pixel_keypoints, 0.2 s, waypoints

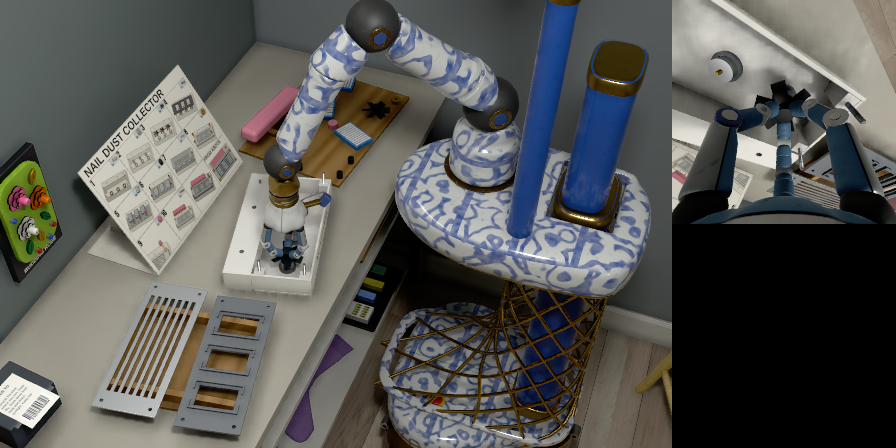R -105 55 1920, 0 70 71, -13 70 -70, 14, tips 0 -15 145, 13 8 146, -14 8 146. Base. Camera 1462, -1 -71 -71

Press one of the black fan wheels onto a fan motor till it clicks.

R448481503452533502449547504t500523486i473481477m528484479 B500500500
